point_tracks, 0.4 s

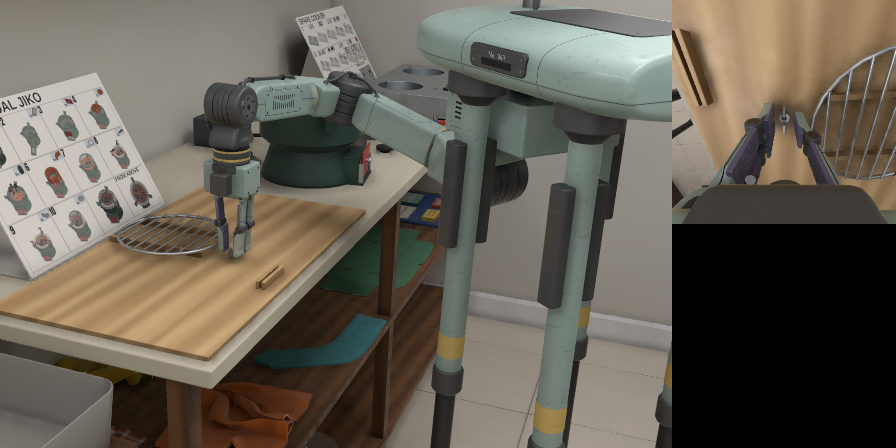R -182 32 1531, -3 94 35, -91 -17 38, 24. Base. Camera 606, 3 -94 -35
0: (230.9, 175.8, 1.489)
1: (242.7, 243.2, 1.522)
2: (221.1, 238.8, 1.539)
base: (0.000, 0.000, 0.000)

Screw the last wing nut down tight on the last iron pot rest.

0: (231.1, 176.1, 1.490)
1: (236.8, 242.4, 1.527)
2: (227.0, 240.4, 1.535)
